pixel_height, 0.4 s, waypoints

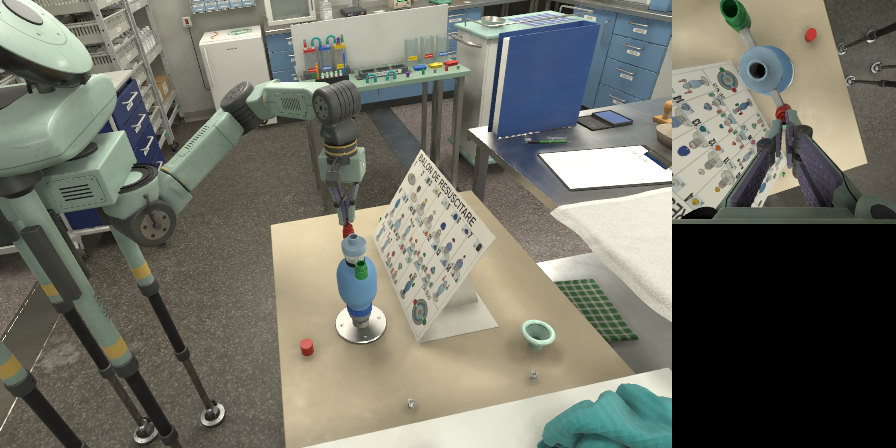R -23 497 757, 0 100 0, -96 0 26, 4. Base. Camera 767, -5 57 82, 100 10 0

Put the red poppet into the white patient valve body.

R347216262500500500496
